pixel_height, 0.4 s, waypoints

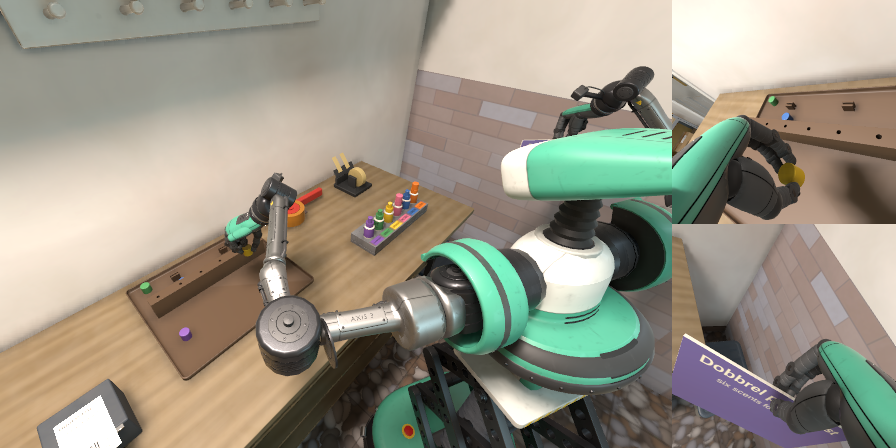R 681 375 855, 0 100 0, -1 0 100, 0, tips 16 39 124, 25 51 126, 5 52 125, -10 43 56, -22 42 51. L -233 568 590, -3 100 4, 100 3 2, 16, tips 15 -30 124, 24 -62 125, 5 -61 125, -10 -42 56, -22 -42 51. Base. Camera 717, 1 63 77, 100 -2 0

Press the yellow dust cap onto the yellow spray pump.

R559142343t503521491i496489495m500492496r500499500l500500500 L279230166501526499485t502480493i498511496m500509496r500500500l500500500 B500500500
